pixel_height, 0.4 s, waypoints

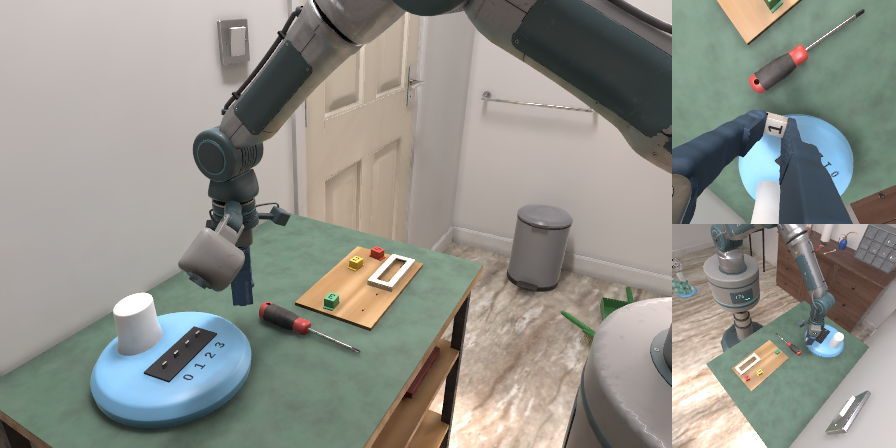R -151 462 690, 0 100 1, 16 1 -99, 23. Base. Camera 551, 0 43 90, 100 -1 0

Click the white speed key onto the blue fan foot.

R199321090499419500477 B500500500
